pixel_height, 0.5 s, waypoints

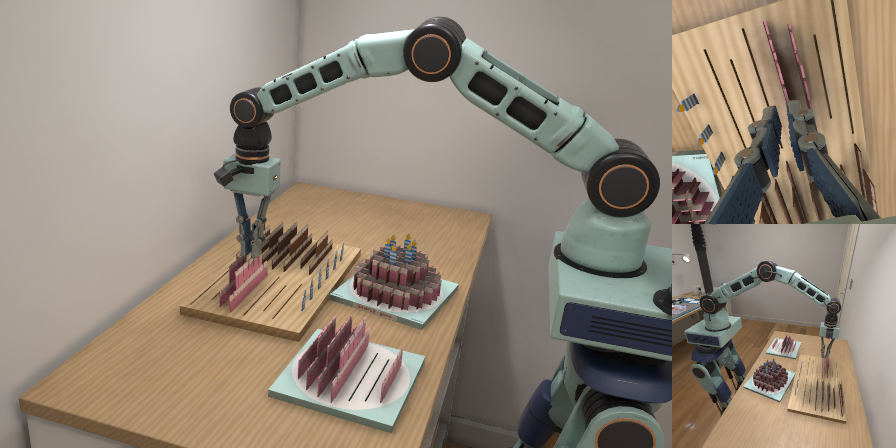R -136 546 1204, 0 100 0, -95 0 31, 10. Base. Camera 669, 2 37 93, 100 -6 0

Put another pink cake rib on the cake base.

R247246121500500500500 B500500500
